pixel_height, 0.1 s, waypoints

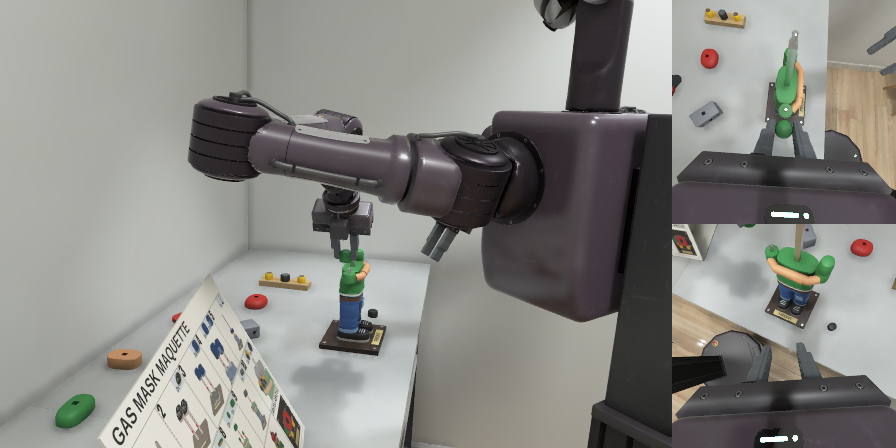R 224 332 1190, -48 87 -15, -30 0 95, 35. L 30 308 1086, 10 87 49, 98 0 -20, 24. Base. Camera 536, 1 22 97, 100 -3 0

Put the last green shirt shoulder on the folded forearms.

R431251204500502500500 L347253224500500500476 B500500500
